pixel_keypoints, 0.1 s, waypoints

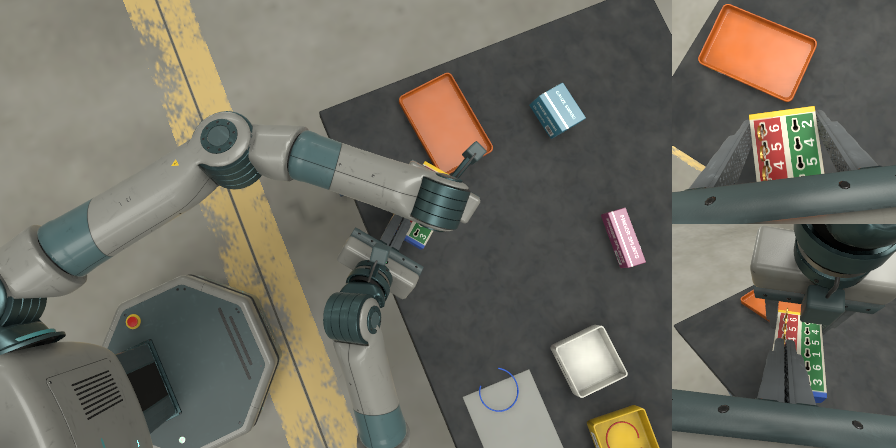R 129 -24 893, 41 -63 66, 86 50 -5, 2. L 196 -83 946, 18 -20 96, 87 50 -6, 80. Camera 1038, 0 -11 -99

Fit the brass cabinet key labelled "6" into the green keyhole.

R548544473567474475575481475 L600447499620451500579418499
